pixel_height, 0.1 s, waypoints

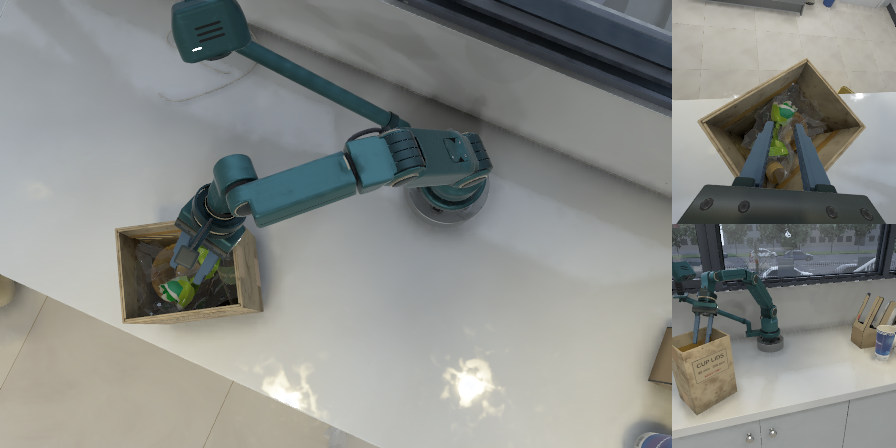R -225 954 86, -42 82 -39, -81 -14 57, 30. Camera 1187, -1 99 16, 100 1 0

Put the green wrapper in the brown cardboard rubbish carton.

R189256301487497513540
